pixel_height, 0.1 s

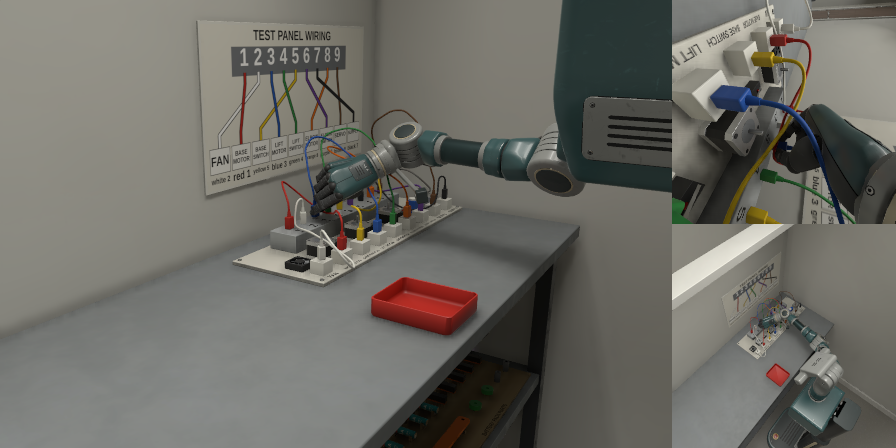R -31 333 1259, -67 63 39, -55 -7 -83, 2, tips 14 36 124, 17 61 125, 7 45 63, -10 43 56, -22 41 51. Base. Camera 399, 0 28 96, 100 -1 0

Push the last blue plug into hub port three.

R319212058498503501498t504519493i502480492m500500500r500500500l501499500 B500500500
